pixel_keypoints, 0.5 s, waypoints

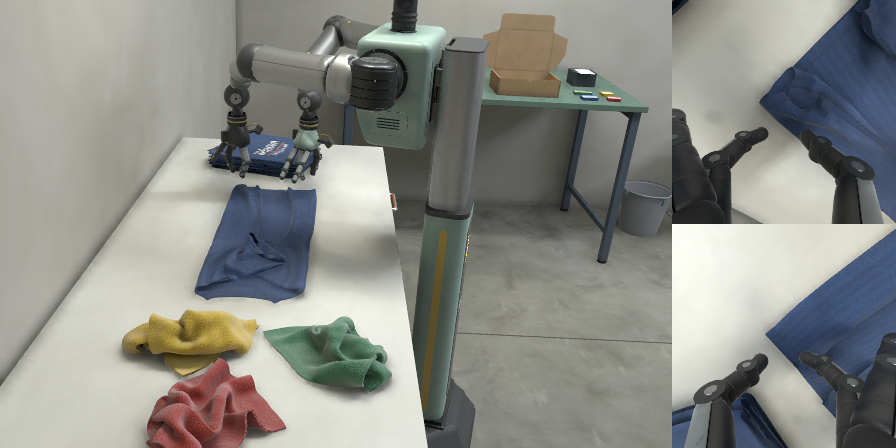R -89 -160 2172, -4 91 41, -55 32 -77, 36, tips 0 -28 145, 23 102 129, 0 26 147, -23 103 129. L -306 -167 2148, -5 91 40, 64 34 -69, 36, tips 0 28 145, 23 -102 129, 0 -26 146, -23 -103 129. Base. Camera 1625, 5 -91 -41

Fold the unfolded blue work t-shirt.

R472386506479436506463443507t500500500i500500501m500500500r500500500 L403379515409437514397429515t500500500i500500500m500500500r500500500 B500500500
